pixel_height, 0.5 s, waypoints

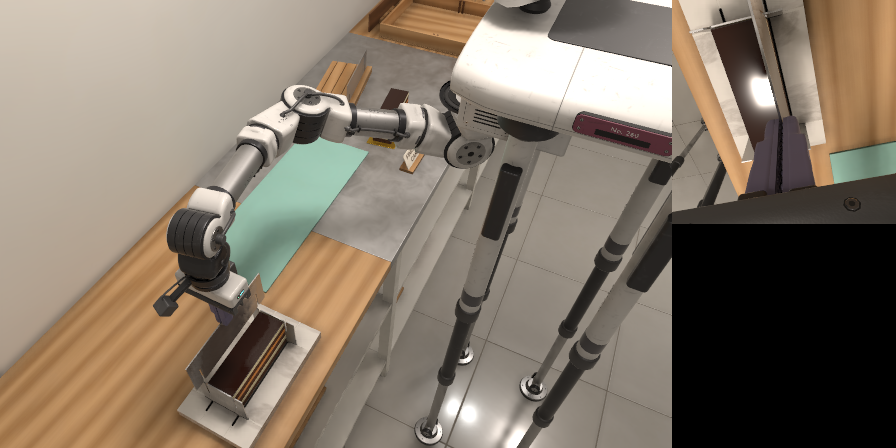R -216 791 497, 0 100 1, -88 0 47, 2. Base. Camera 984, -2 74 67, 100 2 0

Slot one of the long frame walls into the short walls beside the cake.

R222316189499501500498
